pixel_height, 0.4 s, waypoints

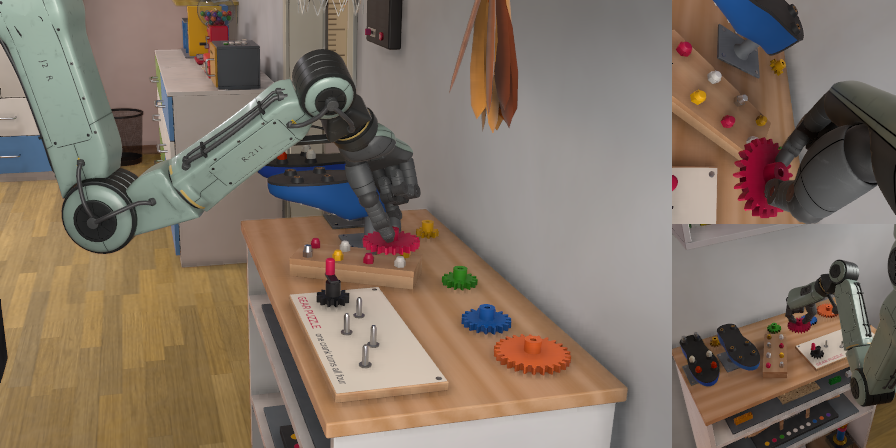R 84 393 1170, 30 95 -10, 37 -2 93, 6, tips 20 39 147, 21 75 149, 8 54 76, -14 52 68. Base. Camera 508, 0 32 95, 100 -1 0

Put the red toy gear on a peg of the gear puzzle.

R363259091499506501494t501511497i502489497m500499501r500500500 B500500500
